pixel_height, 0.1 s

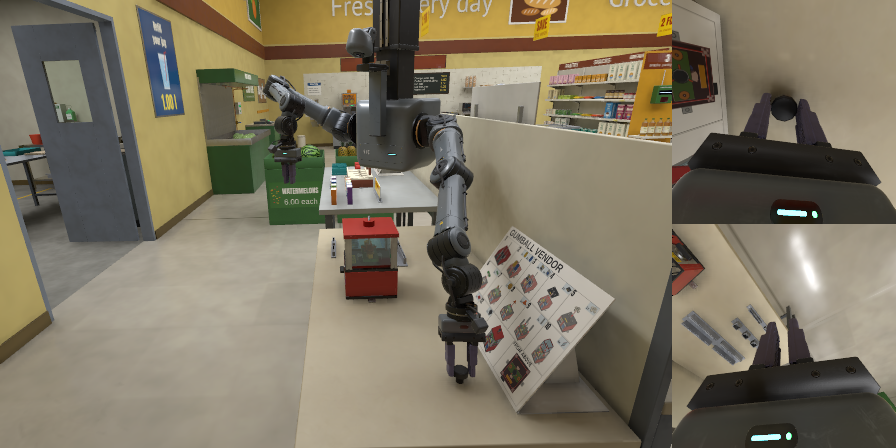R -191 298 1452, 0 100 0, -94 0 34, 16. L 268 598 712, -2 97 -26, -100 0 8, 37. Base. Camera 631, -1 32 95, 100 3 0

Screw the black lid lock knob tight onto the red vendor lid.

L460368033500500500463 B500500500
